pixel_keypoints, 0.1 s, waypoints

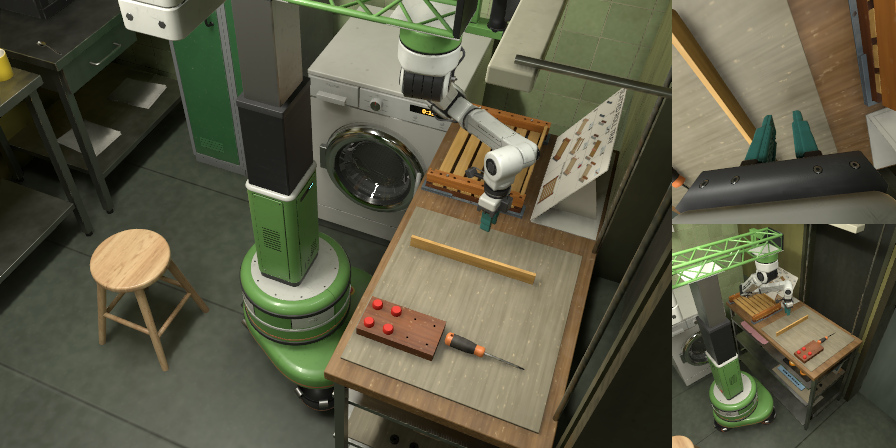R 427 -4 1842, 1 68 73, 61 -58 53, 26. Base. Camera 2311, -1 -68 -73

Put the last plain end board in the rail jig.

R652464489641518489648502490 B500500500
